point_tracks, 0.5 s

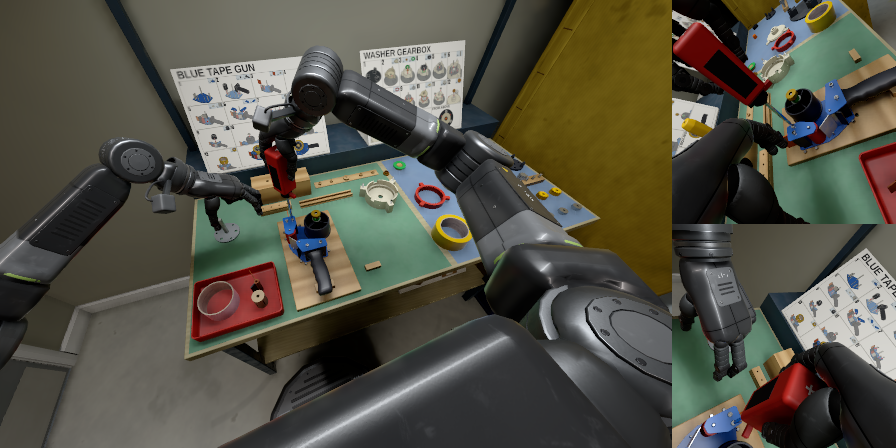R -123 -122 523, -2 67 75, -80 -45 39, 35, tips 16 20 124, 23 70 125, 7 70 125, -10 43 55, -22 42 51. L -236 -16 552, 0 63 78, -84 42 -34, 84, tips 15 3 125, 24 -97 126, 6 -97 125, -10 -40 66, -21 -39 60. Base. Head -22 51. Camera 577, 0 -63 -78
0: (271.3, 116.2, 0.434)
1: (290.1, 173.9, 0.513)
2: (273.0, 165.1, 0.534)
3: (0.016, 0.020, 0.124)
4: (0.023, 0.070, 0.125)
5: (0.007, 0.070, 0.125)
6: (-0.010, 0.043, 0.055)
7: (-0.022, 0.042, 0.051)
10: (217.2, 177.3, 0.458)
11: (215.1, 225.5, 0.534)
12: (257.7, 207.6, 0.570)
13: (0.015, 0.003, 0.125)
14: (0.024, -0.097, 0.126)
15: (0.006, -0.097, 0.125)
16: (-0.010, -0.040, 0.066)
17: (-0.021, -0.039, 0.060)
base: (0.000, 0.000, 0.000)
head: (-0.388, 0.885)

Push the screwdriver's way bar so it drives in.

0: (273.1, 125.1, 0.443)
1: (288.3, 179.3, 0.525)
2: (276.7, 172.3, 0.541)
3: (0.021, 0.071, 0.099)
4: (0.021, 0.042, 0.115)
5: (0.005, 0.046, 0.114)
7: (-0.021, 0.042, 0.051)
10: (217.1, 177.4, 0.458)
11: (214.9, 225.7, 0.533)
12: (257.7, 207.7, 0.569)
16: (-0.011, -0.040, 0.066)
